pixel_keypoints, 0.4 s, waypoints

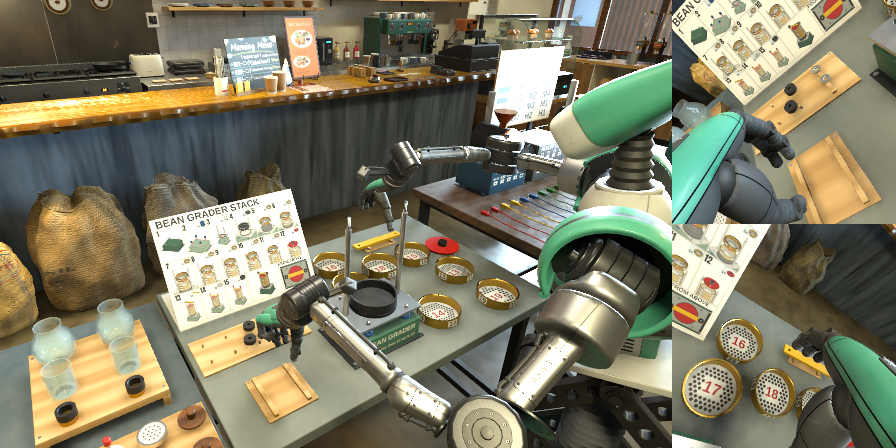R 107 -13 1188, 2 90 43, -41 -39 82, 96, tips 15 -28 114, 21 121 114, 4 122 115, -13 122 112, -28 116 93. L -99 251 903, -2 89 45, 55 38 -74, 37, tips 15 -21 125, 24 -73 126, 6 -73 125, -10 -40 66, -21 -39 59. Base. Camera 790, 1 -89 -45

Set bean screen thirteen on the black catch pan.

R565443560574514560553491556t500500499i500501500m500500500r500499500l499502498 L449610500457693502446671497t500500500i500500500m500500501r500500500l500500499 B500500500
